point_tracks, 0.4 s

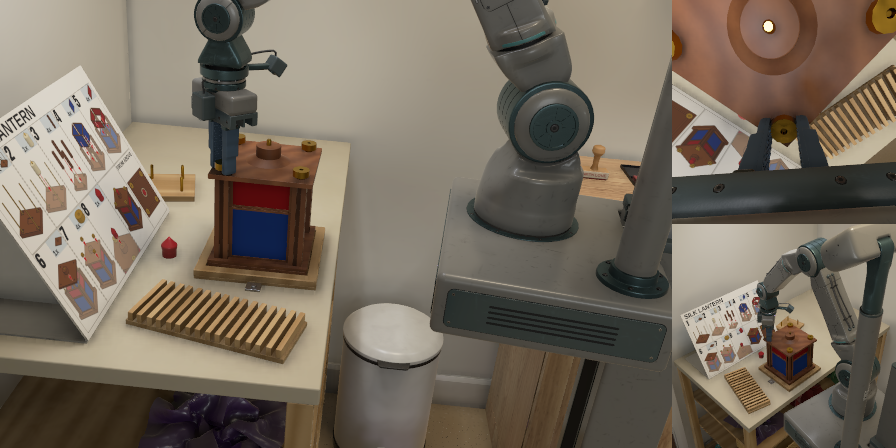R -173 -94 1134, -8 89 44, 63 39 -67, 23. Base. Camera 619, 8 -89 -44
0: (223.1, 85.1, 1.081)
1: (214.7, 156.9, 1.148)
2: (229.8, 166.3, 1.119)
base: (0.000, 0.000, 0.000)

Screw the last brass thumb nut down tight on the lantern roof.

0: (223.1, 84.6, 1.081)
1: (219.4, 159.0, 1.142)
2: (224.9, 163.5, 1.127)
